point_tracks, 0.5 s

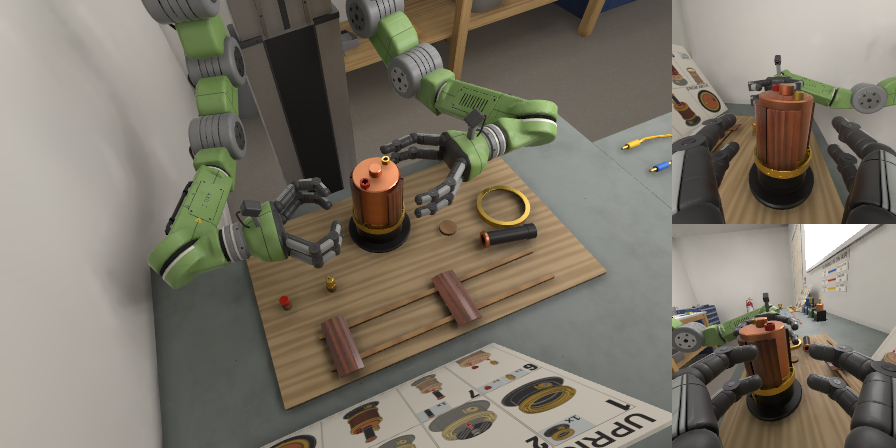R 2 -17 604, 96 -28 10, 29 81 -51, 49, tips 18 -33 131, 18 32 131, -18 32 132, -18 -32 132. L 119 -78 647, -91 40 -9, -37 -74 55, 107, tips 18 61 147, 18 -62 147, -18 -62 147, -18 62 147. Base. Camera 620, -13 -57 -81
0: (263.5, 233.2, 0.592)
1: (329.9, 195.6, 0.621)
2: (342.4, 229.7, 0.586)
3: (0.018, -0.033, 0.131)
4: (0.018, 0.032, 0.131)
5: (-0.018, 0.032, 0.132)
6: (-0.018, -0.032, 0.132)
10: (465.1, 151.4, 0.657)
11: (387.0, 154.1, 0.682)
12: (422.2, 204.1, 0.612)
13: (0.018, 0.061, 0.147)
14: (0.018, -0.062, 0.147)
15: (-0.018, -0.062, 0.147)
16: (-0.018, 0.062, 0.147)
base: (0.000, 0.000, 0.000)

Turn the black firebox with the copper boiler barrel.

0: (261.7, 240.2, 0.541)
1: (341.2, 238.5, 0.588)
2: (332.1, 282.0, 0.573)
10: (459.6, 130.6, 0.648)
11: (383.0, 153.5, 0.703)
12: (432.6, 204.3, 0.627)
13: (0.018, 0.071, 0.147)
14: (0.018, -0.071, 0.147)
15: (-0.018, -0.071, 0.147)
16: (-0.018, 0.070, 0.146)
